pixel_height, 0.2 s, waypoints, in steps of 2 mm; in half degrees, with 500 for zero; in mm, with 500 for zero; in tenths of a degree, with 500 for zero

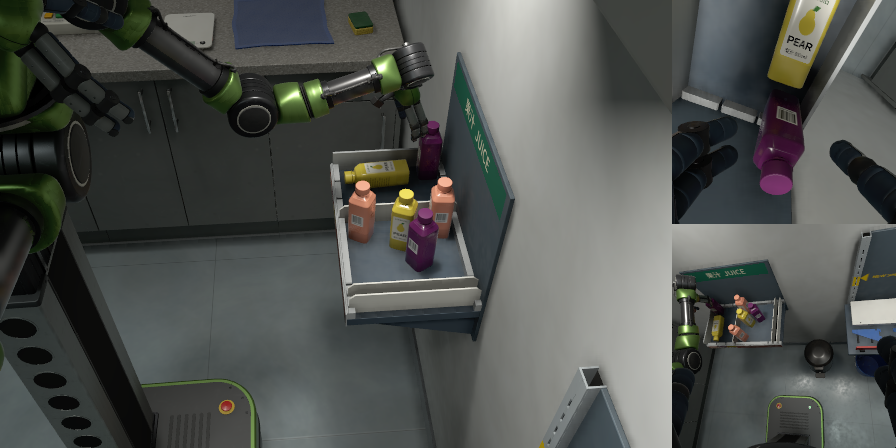R -234 386 590, 61 75 26, 20 17 -97, 126, tips 0 -75 146, 12 74 147, -12 74 147. L 176 988 1260, 20 98 8, -38 0 93, 66, tips 0 42 145, 12 -41 146, -12 -41 147. Base. Camera 2090, 0 73 69, 100 0 0

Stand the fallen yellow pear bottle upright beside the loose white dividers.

R110064852500500500500 L385139531504515503501t500500500i500500500m500499500 B501500499
